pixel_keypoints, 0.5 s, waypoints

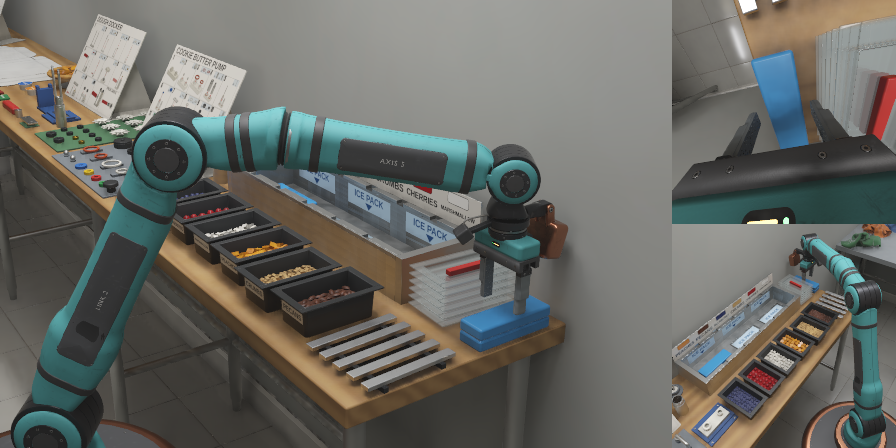R 285 126 1551, 1 92 38, -55 -31 77, 70. Camera 782, -1 -92 -38

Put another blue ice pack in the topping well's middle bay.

R668535508682646508646615507
